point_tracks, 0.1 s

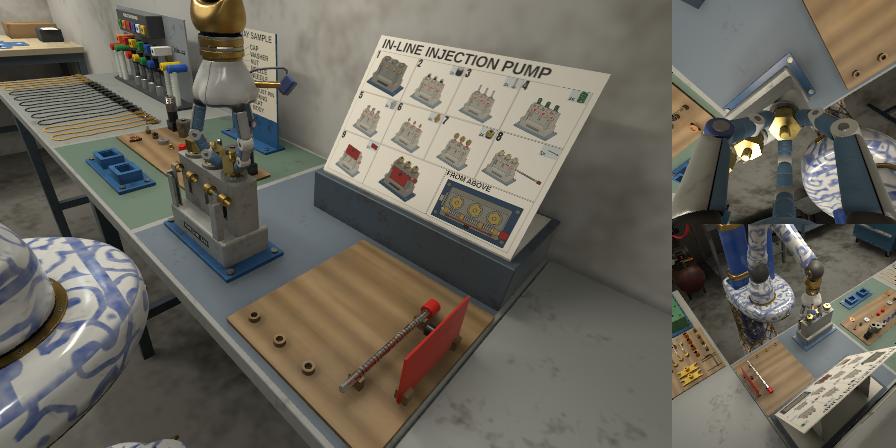R -166 -107 599, -6 84 54, -37 48 -79, 29, tips 0 -22 146, 20 11 147, -18 12 146. Base. Camera 1237, 7 -84 -54
0: (224.0, 78.5, 0.534)
1: (240.3, 151.7, 0.618)
2: (222.3, 162.2, 0.579)
3: (0.000, -0.022, 0.146)
4: (0.020, 0.011, 0.147)
5: (-0.018, 0.012, 0.146)
base: (0.000, 0.000, 0.000)

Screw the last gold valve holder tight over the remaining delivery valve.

0: (223.9, 78.3, 0.534)
1: (240.6, 151.3, 0.619)
2: (222.0, 162.2, 0.579)
3: (0.000, -0.023, 0.146)
4: (0.021, 0.012, 0.147)
5: (-0.020, 0.011, 0.146)
